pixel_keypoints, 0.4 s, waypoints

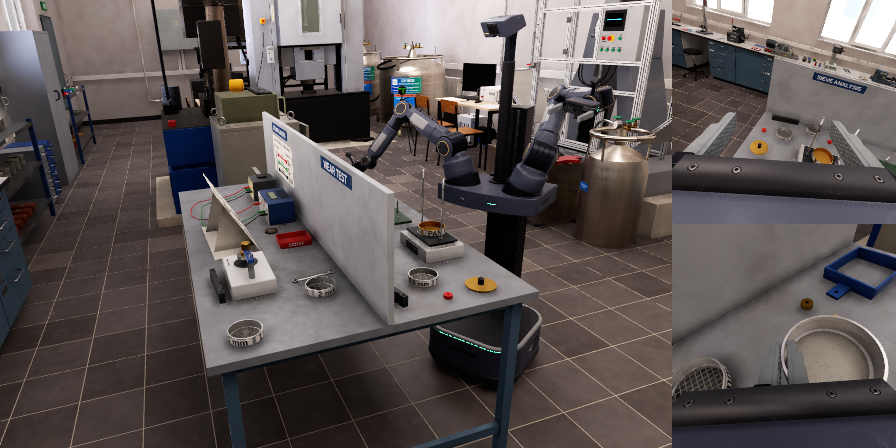R -7 -232 2666, -79 41 46, 33 -35 88, 7. L 829 -395 1783, -83 38 -40, -54 -39 75, 110. Base. Camera 848, -4 -93 -36

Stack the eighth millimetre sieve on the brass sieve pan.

R521419463501436463502435458 L747322500711330500742342500 B500500500
